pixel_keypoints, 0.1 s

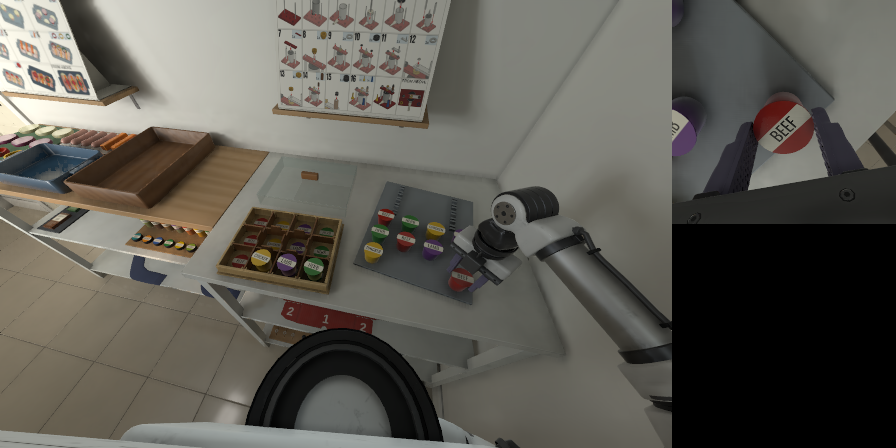R 298 123 524, 0 66 75, 56 62 -55, 48. Base. Camera 534, 0 -65 -76

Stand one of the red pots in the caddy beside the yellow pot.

R656517444617551452640581457
